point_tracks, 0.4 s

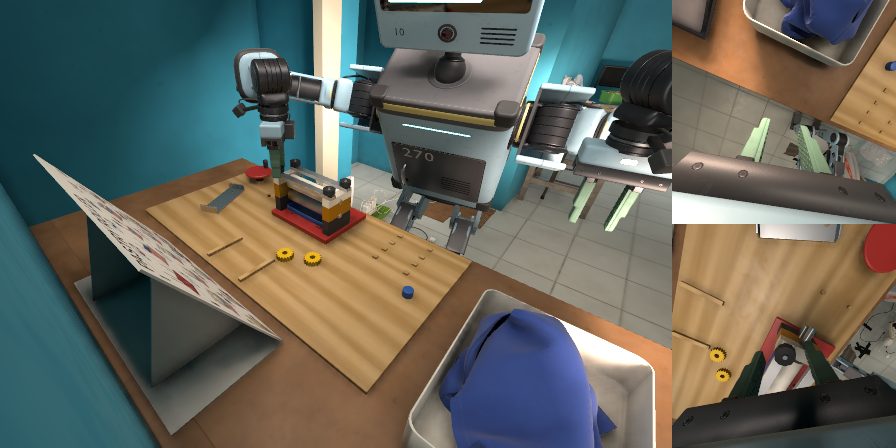R -143 -141 791, -2 83 56, 1 -56 83, 54. L 423 -10 524, -2 83 56, -86 -29 41, 39. Base. Camera 470, 2 -83 -55
0: (273.2, 117.6, 0.724)
1: (275.2, 172.9, 0.760)
2: (280.0, 160.7, 0.821)
10: (630.3, 146.8, 0.457)
11: (570.7, 212.0, 0.536)
12: (613.4, 222.1, 0.512)
base: (0.000, 0.000, 0.000)

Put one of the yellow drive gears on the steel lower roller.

0: (272.8, 113.4, 0.719)
1: (275.0, 169.2, 0.755)
2: (279.6, 157.2, 0.816)
10: (630.2, 146.7, 0.457)
11: (570.6, 211.9, 0.536)
12: (613.3, 222.0, 0.512)
